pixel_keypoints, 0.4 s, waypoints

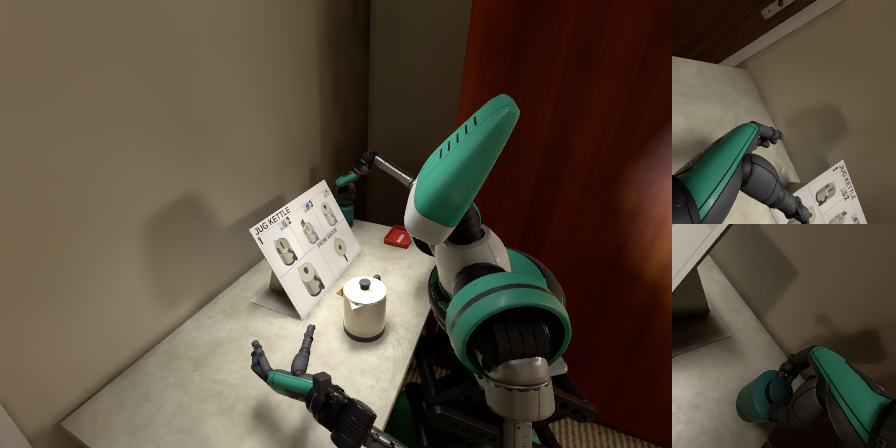R 34 -93 1459, 2 89 46, -100 -2 9, 32, tips 14 21 124, 24 68 125, 7 67 125, -10 41 61, -21 40 56. L -106 234 705, -16 -57 81, 95 -31 -3, 96, tips 15 12 123, 21 -106 124, 4 -106 125, -13 -107 122, -28 -104 102. Base. Camera 705, -2 -89 -46

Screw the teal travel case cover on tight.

R507426501510469493505465508t504529491i497483495m499486495r500501496l500500497 L450754501474657500421682501 B500500500
